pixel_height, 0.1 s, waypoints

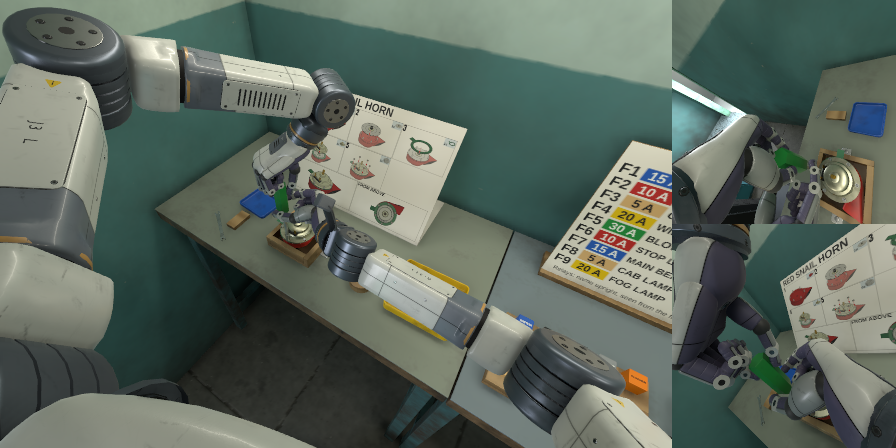R -112 481 487, -89 31 34, 36 0 93, 22, tips 15 21 124, 15 73 126, 7 43 74, -10 40 64, -22 40 57. L -118 439 489, 0 100 0, 98 0 19, 11, tips 15 -27 124, 16 -63 125, 7 -44 71, -10 -40 63, -21 -40 56. Base. Head 24 48. Camera 645, 0 74 67, 100 0 0

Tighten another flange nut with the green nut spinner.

R283204164500500500499t500499500m500500500r500500502l500500502 L278190206500502500489t501486496i502513496m500500498r500500498l500499499 B500500500 E499500
